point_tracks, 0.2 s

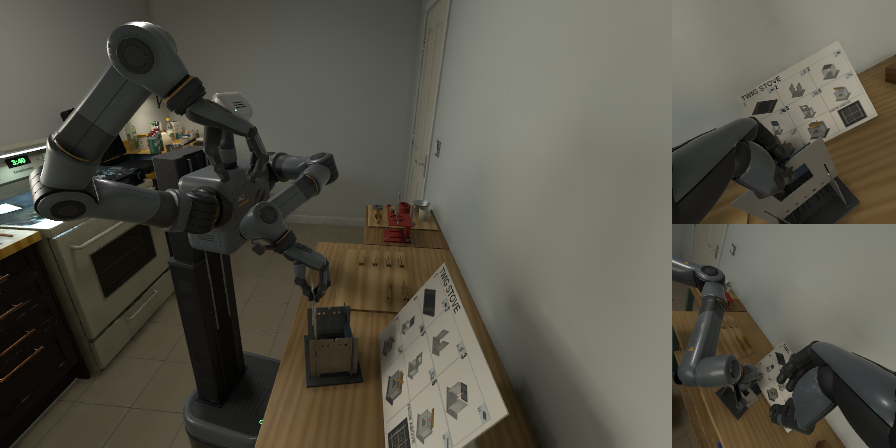R -178 -92 594, 0 89 45, 94 -16 31, 28, tips 16 24 123, 26 69 124, 6 69 125, -15 69 121. L -53 173 796, 7 96 26, -100 7 2, 0, tips 17 -40 123, 24 -53 124, 6 -51 124, -13 -50 120. Camera 710, 2 -91 -42
0: (226.7, 102.3, 0.540)
1: (223.0, 173.9, 0.587)
2: (250.4, 170.9, 0.602)
3: (0.016, 0.024, 0.123)
4: (0.026, 0.069, 0.124)
5: (0.006, 0.069, 0.125)
6: (-0.015, 0.069, 0.121)
10: (308.7, 247.7, 0.765)
11: (309.0, 294.6, 0.797)
12: (317.2, 294.1, 0.796)
13: (0.017, -0.040, 0.123)
14: (0.024, -0.053, 0.124)
15: (0.006, -0.051, 0.124)
16: (-0.013, -0.050, 0.120)

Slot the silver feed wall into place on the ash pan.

0: (226.7, 102.4, 0.540)
1: (223.0, 173.9, 0.587)
2: (250.3, 170.9, 0.602)
3: (0.017, 0.024, 0.123)
4: (0.025, 0.069, 0.124)
10: (308.5, 257.7, 0.777)
11: (308.9, 303.5, 0.808)
12: (317.0, 303.0, 0.808)
13: (0.022, -0.067, 0.109)
14: (0.023, -0.038, 0.117)
15: (0.006, -0.039, 0.117)
16: (-0.013, -0.049, 0.120)
